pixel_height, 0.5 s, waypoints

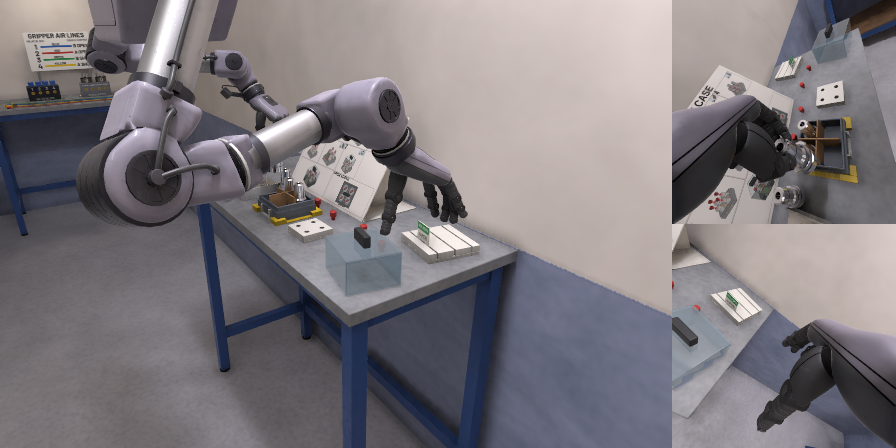R 125 305 721, 0 100 0, 84 0 54, 96, tips 15 -12 123, 26 105 124, 5 106 125, -16 106 122, -40 102 103. L -181 319 1304, 0 100 1, -92 -1 40, 21, tips 15 -30 124, 22 -66 125, 5 -67 125, -12 -43 56, -28 -40 51. Base. Camera 501, -1 40 92, 100 1 0

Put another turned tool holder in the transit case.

R413219196 L269160147499507500485t504466484i499517494m500520491r500500500l500500500 B500500500
